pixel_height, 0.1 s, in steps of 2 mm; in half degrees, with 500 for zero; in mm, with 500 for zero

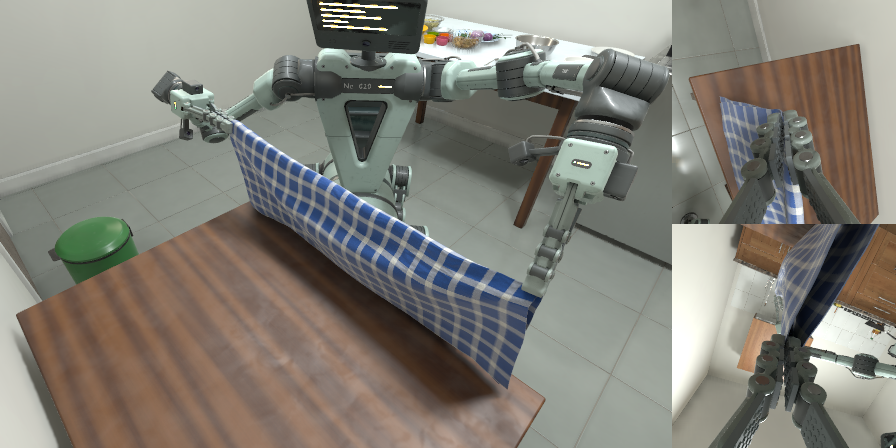R -221 362 767, 73 7 -68, 67 15 73, 1. L 248 343 318, -31 81 -49, -59 -57 -57, 2. Camera 1339, 1 63 77, 100 -2 0

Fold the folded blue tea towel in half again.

R217133482500500500499 L523299492494500506498
